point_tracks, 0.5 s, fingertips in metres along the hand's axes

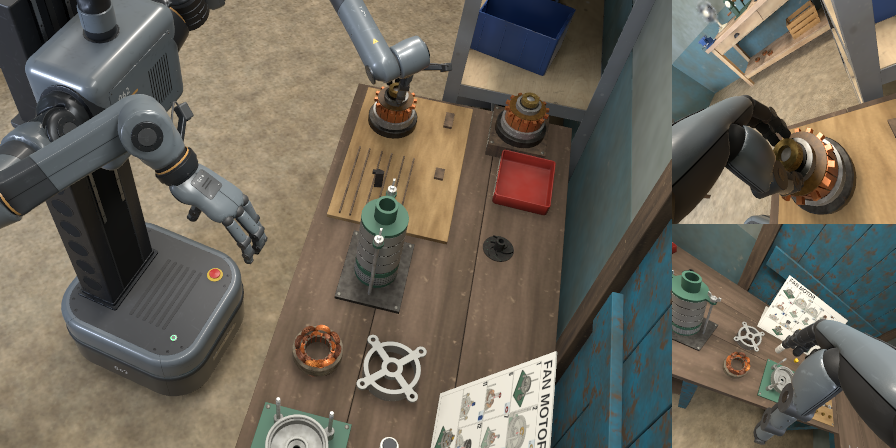R -177 7 1180, -5 60 80, 91 36 -20, 96, tips 17 -13 122, 29 106 123, 6 107 125, -18 107 121. L 147 -327 1781, -6 59 80, 15 80 -58, 47, tips 17 -15 124, 26 -78 125, 6 -79 124, -13 -41 66. Base. Camera 2143, 5 -60 -80
0: (219.2, 178.8, 1.084)
1: (192.9, 214.3, 1.192)
2: (256.7, 240.1, 1.168)
3 thumb: (0.017, -0.013, 0.122)
4 index: (0.029, 0.106, 0.123)
5 middle: (0.006, 0.107, 0.125)
6 ring: (-0.018, 0.107, 0.121)
10: (402.3, 49.3, 1.684)
11: (398.7, 97.8, 1.761)
12: (393.1, 78.5, 1.800)
13 thumb: (0.017, -0.015, 0.124)
14 index: (0.026, -0.078, 0.125)
15 middle: (0.006, -0.079, 0.124)
16 ring: (-0.013, -0.041, 0.066)
base: (0.000, 0.000, 0.000)

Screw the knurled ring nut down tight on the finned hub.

0: (219.2, 178.9, 1.084)
1: (193.0, 214.3, 1.192)
2: (256.8, 240.1, 1.168)
10: (402.0, 49.3, 1.685)
11: (397.4, 96.0, 1.765)
12: (393.8, 80.2, 1.798)
13 thumb: (0.017, -0.025, 0.123)
14 index: (0.026, -0.071, 0.125)
15 middle: (0.006, -0.071, 0.124)
16 ring: (-0.013, -0.041, 0.065)
